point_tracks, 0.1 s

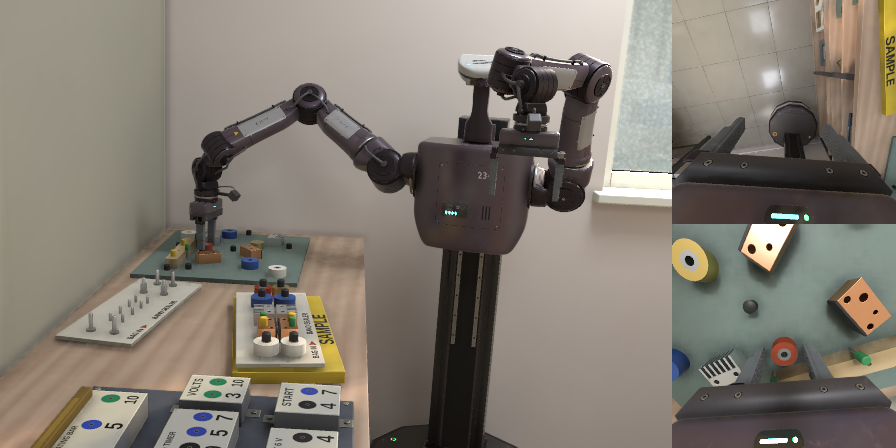R -362 53 2068, -5 98 21, -28 19 -94, 53. L 370 -63 1464, -5 97 22, -96 -11 26, 110. Base. Camera 560, 5 -97 -22
0: (205.7, 199.8, 2.042)
1: (211.0, 239.2, 2.102)
2: (199.3, 244.9, 2.033)
10: (529.0, 129.9, 1.437)
11: (489.3, 187.8, 1.481)
12: (556.9, 194.0, 1.446)
base: (0.000, 0.000, 0.000)

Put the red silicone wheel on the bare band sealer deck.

0: (205.5, 202.3, 2.044)
1: (210.9, 241.6, 2.104)
2: (199.2, 247.4, 2.035)
10: (529.2, 129.9, 1.437)
11: (489.4, 187.8, 1.481)
12: (557.0, 194.1, 1.446)
